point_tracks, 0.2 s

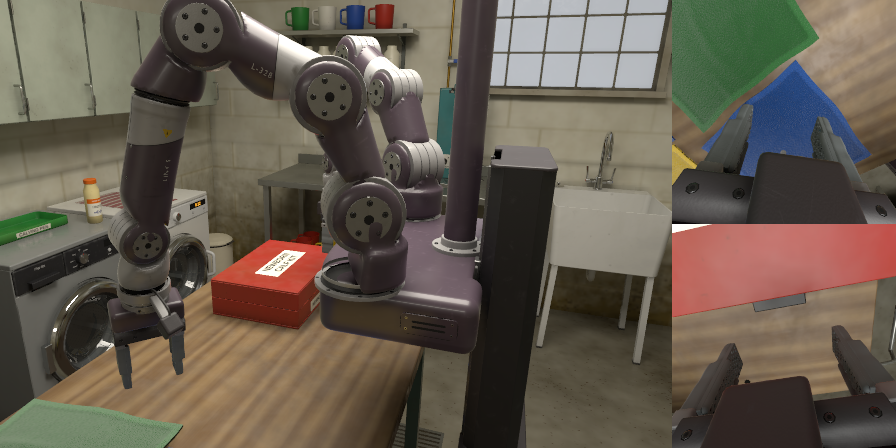R -6 51 1342, -4 95 30, 32 -28 91, 94. L -276 219 734, -7 91 40, 87 -14 47, 62. Base. Camera 623, 1 -96 -29
0: (334.5, 199.3, 1.306)
1: (326.0, 248.3, 1.291)
2: (339.3, 235.3, 1.394)
10: (144.8, 300.9, 0.686)
11: (179.4, 361.3, 0.753)
12: (122.2, 376.7, 0.714)
base: (0.000, 0.000, 0.000)

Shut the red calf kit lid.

done
